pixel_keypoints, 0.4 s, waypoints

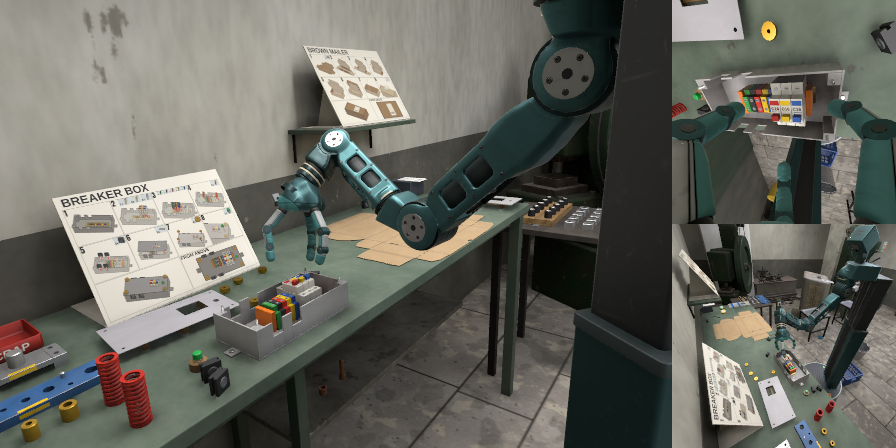R -75 65 927, -4 100 -3, 97 4 24, 106, tips 0 -59 153, 56 32 153, -52 30 153. Base. Camera 433, -6 -96 -27

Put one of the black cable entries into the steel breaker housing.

R469464577451544598491536602t500509500i483490500m516490500 B500500500
